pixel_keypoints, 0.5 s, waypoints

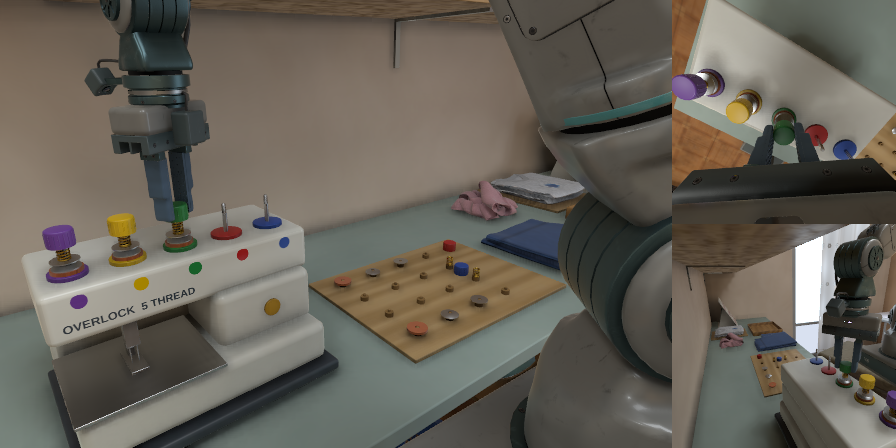R -195 -21 547, 1 94 34, 32 -32 89, 26. Base. Camera 418, -2 -94 -34

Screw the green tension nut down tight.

R326321503324484493353464509 B500500500
